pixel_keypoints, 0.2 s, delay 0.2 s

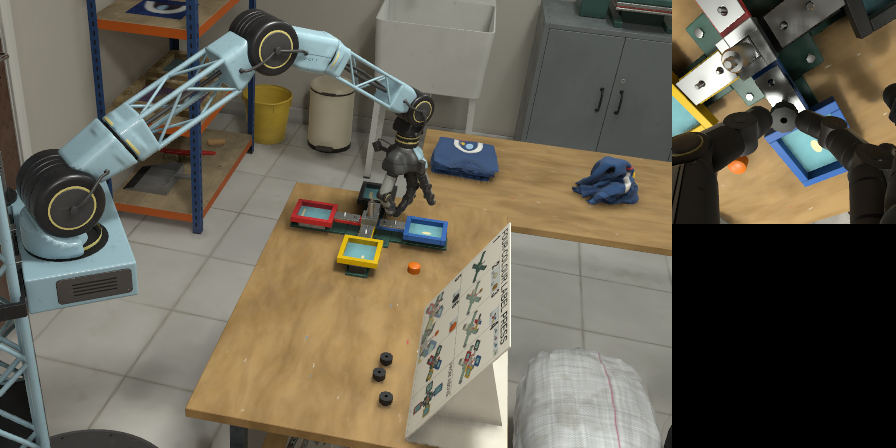R 159 -47 2066, -10 87 49, 72 -28 64, 20, tips 0 -23 175, 30 94 176, 0 20 177, -30 105 172. Base. Camera 1117, 7 -85 -52

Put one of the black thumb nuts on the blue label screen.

R566413501556476503563473498t500513495i500501500m500480492r500503498 B500500500
